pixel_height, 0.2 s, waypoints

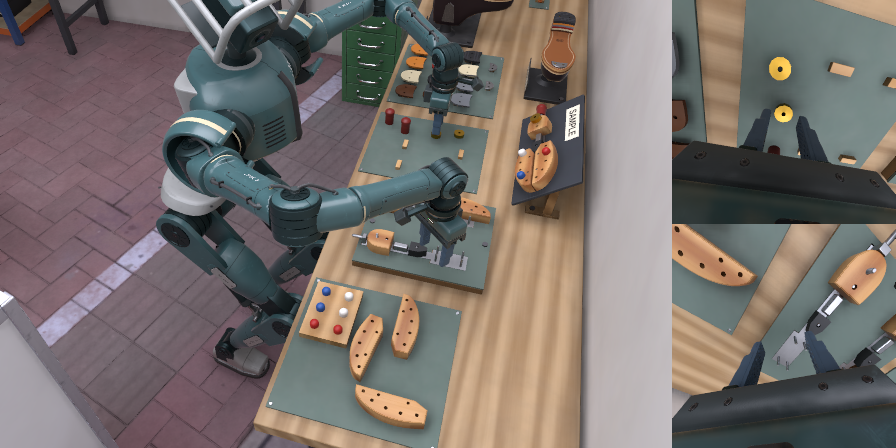R 202 971 806, 1 100 0, -52 0 85, 57. L 269 1016 1281, 0 100 0, -28 0 -96, 37. Base. Camera 1058, 0 74 67, 100 1 0

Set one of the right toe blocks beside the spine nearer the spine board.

R424272085500466500500 L437124042 B500500500
